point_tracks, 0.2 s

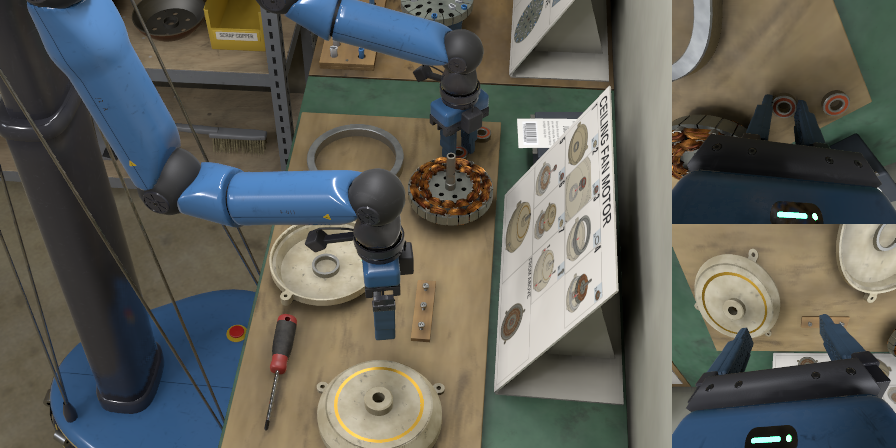R 67 116 1634, 6 68 73, -5 -73 68, 94. L 222 -135 2030, 6 68 73, 83 -44 34, 33. Base. Camera 1436, -6 -68 -73
0: (378.5, 248.2, 1.546)
1: (384.4, 333.9, 1.595)
2: (378.1, 273.0, 1.673)
10: (458.7, 98.1, 1.943)
11: (468.9, 142.5, 2.039)
12: (445.8, 154.6, 2.021)
base: (0.000, 0.000, 0.000)

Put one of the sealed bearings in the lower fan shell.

0: (378.6, 248.3, 1.546)
1: (384.5, 333.9, 1.595)
2: (378.2, 273.1, 1.673)
10: (458.3, 97.5, 1.941)
11: (461.4, 145.7, 2.032)
12: (452.6, 150.3, 2.025)
